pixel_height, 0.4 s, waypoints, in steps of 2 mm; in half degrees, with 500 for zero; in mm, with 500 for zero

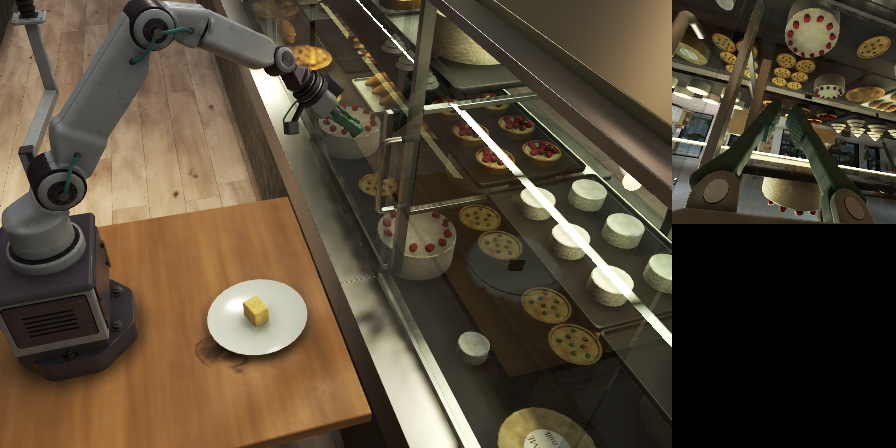R 51 620 1051, 66 73 21, -29 -1 96, 8. Camera 1632, 2 64 77, 100 -2 0

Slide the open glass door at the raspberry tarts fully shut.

R314122513501492505568
